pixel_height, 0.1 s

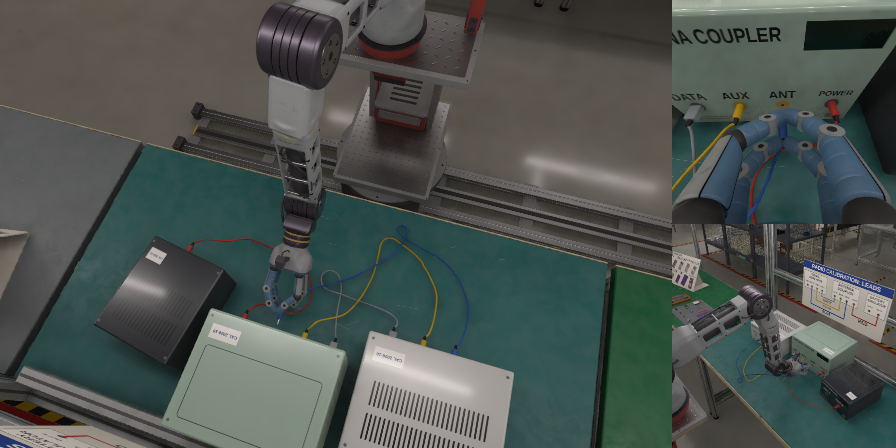R -185 1017 252, -27 53 -81, -95 0 31, 0, tips 18 -3 146, 18 6 148, -18 6 147, -18 -9 147. Base. Camera 1092, -5 91 41, 100 6 0

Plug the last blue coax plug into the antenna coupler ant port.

R279307074500500500501t500534473i500450454m500452458r500549458 B500500500
